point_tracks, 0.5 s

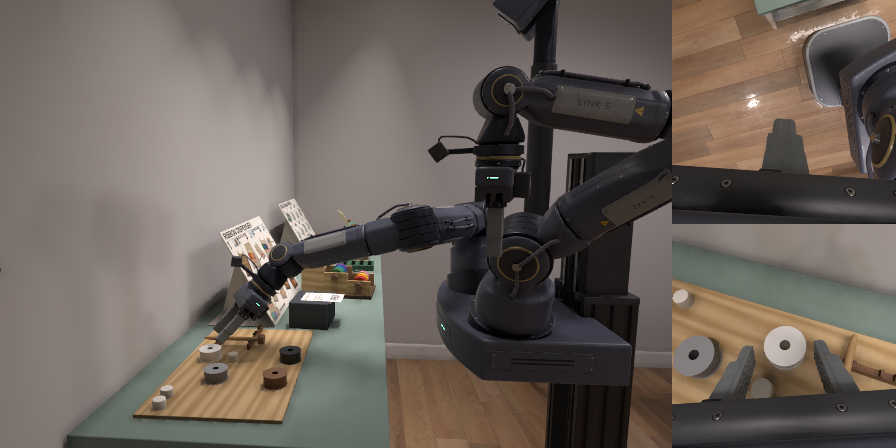R -265 249 1027, -67 73 -15, -34 -12 93, 57. L 237 36 667, 1 99 13, 43 -12 89, 0. Base. Camera 444, 0 -99 -13
0: (256.0, 291.8, 1.045)
1: (221.6, 337.1, 0.991)
2: (218.3, 325.6, 1.063)
10: (496.6, 166.4, 0.652)
11: (494.1, 246.2, 0.676)
12: (492.6, 248.5, 0.658)
base: (0.000, 0.000, 0.000)

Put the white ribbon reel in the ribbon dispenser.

0: (249.6, 308.0, 1.045)
1: (214.8, 354.2, 0.991)
2: (212.0, 341.6, 1.063)
10: (496.7, 166.4, 0.652)
11: (494.2, 246.3, 0.676)
12: (492.6, 248.6, 0.658)
